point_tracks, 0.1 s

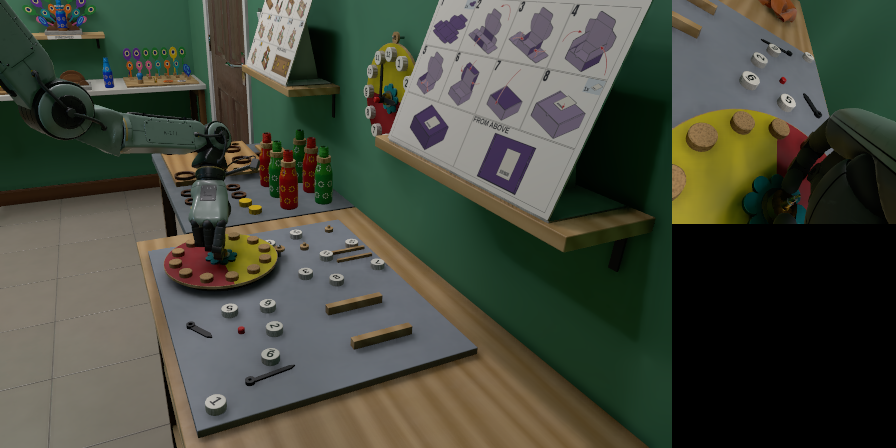R -259 68 1194, -1 91 42, 5 42 -91, 10, tips 18 36 129, 24 75 131, 8 54 75, -14 51 67. Base. Camera 610, 2 -91 -42
0: (214.9, 203.7, 1.144)
1: (220.2, 250.1, 1.208)
2: (218.2, 256.4, 1.181)
3: (0.018, 0.036, 0.129)
4: (0.024, 0.075, 0.131)
5: (0.008, 0.054, 0.075)
6: (-0.014, 0.051, 0.067)
base: (0.000, 0.000, 0.000)

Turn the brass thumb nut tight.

0: (214.8, 204.1, 1.145)
1: (219.4, 251.6, 1.204)
2: (218.5, 255.8, 1.186)
3: (0.023, 0.046, 0.124)
4: (0.026, 0.065, 0.126)
